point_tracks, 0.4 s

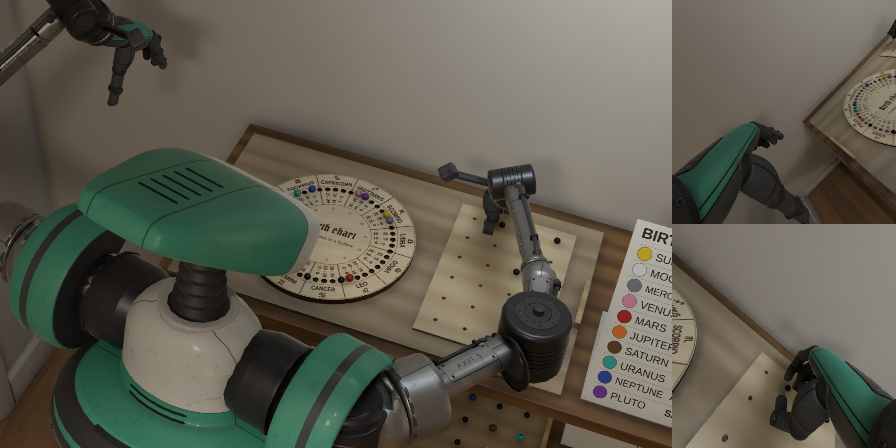R 270 -6 1928, -7 69 72, 24 -69 68, 12, tips 18 28 106, 18 66 108, 6 44 74, -10 40 66, -21 39 60. L -320 -232 1769, -6 69 72, -53 59 -61, 96, tips 15 12 123, 21 -106 124, 4 -106 125, -13 -107 122, -28 -104 102. Base. Camera 1414, 5 -69 -72
0: (501.8, 169.9, 1.842)
1: (487.9, 225.8, 1.918)
2: (490.6, 213.3, 1.939)
3: (0.018, 0.028, 0.106)
4: (0.018, 0.066, 0.108)
5: (0.006, 0.044, 0.074)
6: (-0.010, 0.040, 0.066)
7: (-0.021, 0.039, 0.060)
10: (130.1, 16.9, 1.682)
11: (112.4, 97.4, 1.733)
12: (158.5, 60.4, 1.804)
13: (0.015, 0.012, 0.123)
14: (0.021, -0.106, 0.124)
15: (0.004, -0.106, 0.125)
16: (-0.013, -0.107, 0.122)
17: (-0.028, -0.104, 0.102)
base: (0.000, 0.000, 0.000)

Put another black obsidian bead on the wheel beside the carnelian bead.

0: (516.5, 169.3, 1.861)
1: (502.5, 224.5, 1.937)
2: (506.0, 212.2, 1.958)
3: (0.018, 0.027, 0.106)
5: (0.006, 0.044, 0.075)
7: (-0.021, 0.039, 0.059)
10: (129.9, 16.9, 1.682)
11: (112.2, 97.5, 1.733)
12: (158.3, 60.5, 1.804)
